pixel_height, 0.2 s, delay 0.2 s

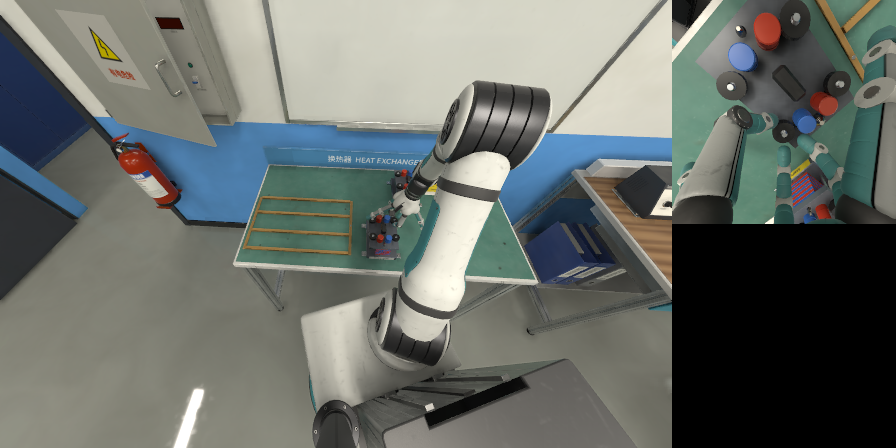R 239 723 536, -17 98 3, 17 0 98, 35, tips 0 -25 146, 113 -36 129, 15 20 146, -15 21 146, -113 -37 129. Base. Camera 828, 0 82 58, 100 0 0

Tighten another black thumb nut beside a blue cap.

R394219097500500500494t500504500i500500500m496496500r503497500l500500500 B500500500
